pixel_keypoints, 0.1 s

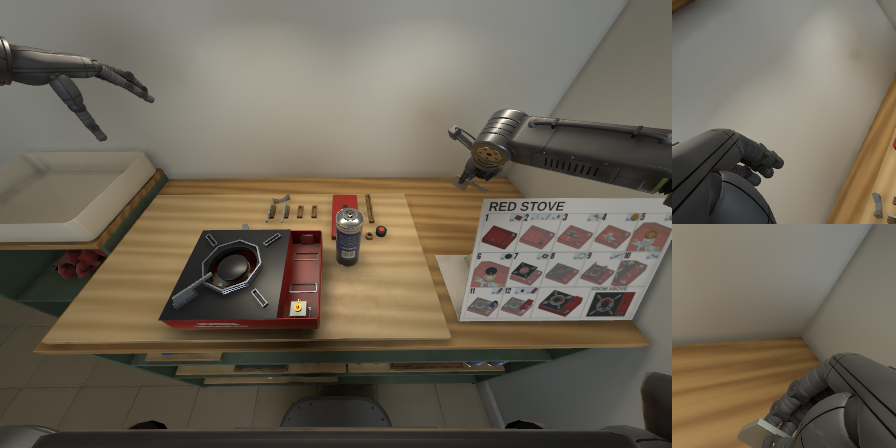R 336 -118 588, -14 50 85, 80 -46 40, 0, tips 12 32 104, 20 44 105, 6 45 105, -8 36 47, -18 35 43. L -358 -185 379, 16 44 88, -50 81 -31, 81, tips 13 11 103, 17 -89 104, 3 -90 105, -11 -90 102, -23 -87 86. Base. Head 0 48. Camera 566, 0 -67 -74

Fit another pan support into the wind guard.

R649375454614437455615434453t502511496i498493497m499494498r500499500l500500500 L191208498264366499311308499t500500501i500501500m500500500r500500501l500500499 B500500500
